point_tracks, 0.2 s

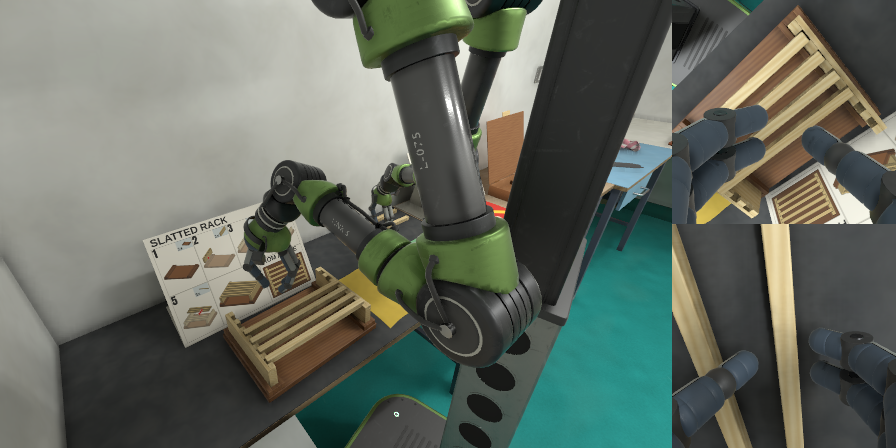R 177 -7 1372, 2 86 51, 60 40 -69, 32, tips 0 -25 145, 12 24 147, -12 24 147. L -129 121 713, 2 86 50, -99 -5 13, 22, tips 0 20 145, 12 -19 146, -12 -19 146. Base. Camera 734, -2 -86 -51
0: (380.7, 194.1, 1.311)
1: (374.7, 218.6, 1.390)
2: (383.7, 223.8, 1.354)
3: (0.000, -0.025, 0.145)
4: (0.012, 0.024, 0.147)
5: (-0.012, 0.024, 0.147)
10: (266.1, 232.0, 0.653)
11: (263.7, 280.4, 0.716)
12: (283.0, 281.7, 0.711)
13: (0.000, 0.020, 0.145)
14: (0.012, -0.019, 0.146)
15: (-0.012, -0.019, 0.146)
base: (0.000, 0.000, 0.000)

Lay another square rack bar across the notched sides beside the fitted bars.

0: (380.4, 194.4, 1.312)
1: (374.5, 218.9, 1.391)
2: (383.4, 224.0, 1.355)
10: (266.2, 232.0, 0.653)
11: (263.8, 280.4, 0.716)
12: (283.0, 281.7, 0.711)
14: (0.012, -0.018, 0.146)
15: (-0.012, -0.018, 0.146)
